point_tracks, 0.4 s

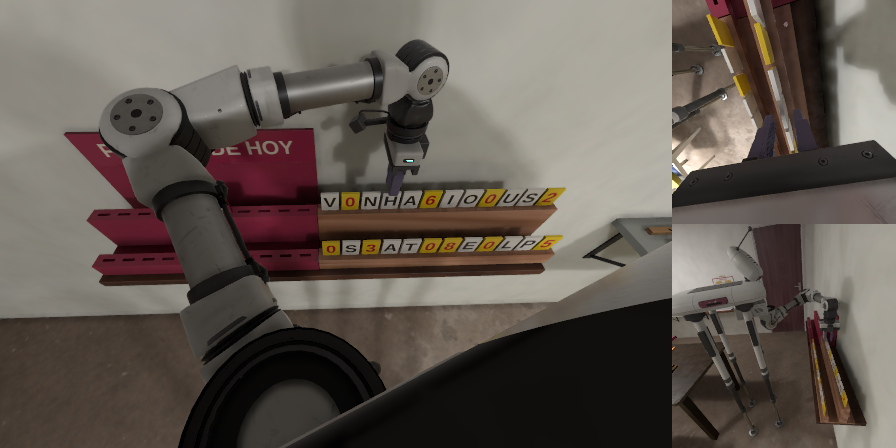R 122 -85 546, 0 62 78, -2 -78 62, 26. Base. Head -23 52. Camera 1429, 0 -61 -79
0: (403.1, 133.7, 0.452)
1: (393.3, 191.0, 0.532)
2: (390.0, 176.5, 0.560)
base: (0.000, 0.000, 0.000)
head: (-0.400, 0.911)

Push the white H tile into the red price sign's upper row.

0: (399.9, 149.9, 0.478)
1: (391.0, 202.2, 0.558)
2: (387.9, 187.8, 0.586)
head: (-0.398, 0.911)
